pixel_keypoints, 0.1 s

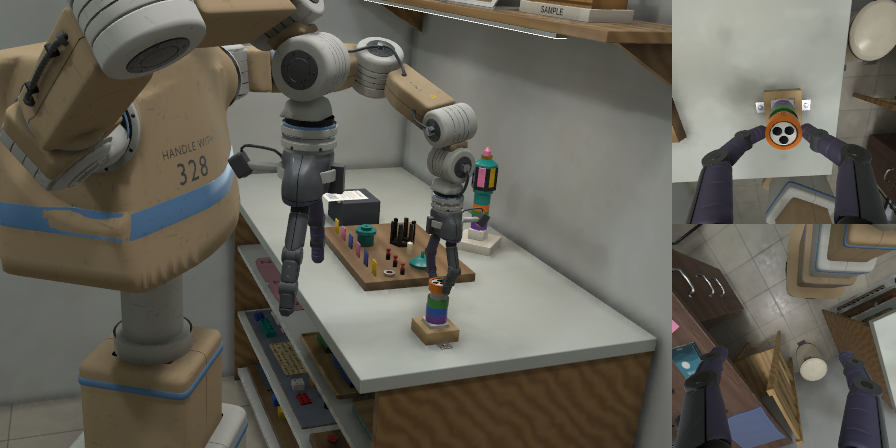R -36 58 866, -5 94 34, 20 -32 93, 126, tips 0 -74 146, 0 74 147. L 200 111 1462, -4 95 32, 31 32 -89, 36, tips 0 26 146, 0 -26 146. Base. Camera 701, 5 -94 -34

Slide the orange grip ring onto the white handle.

R471423500451614500481540500 L607506503606600507597587499t500488496i500519494 B500500500
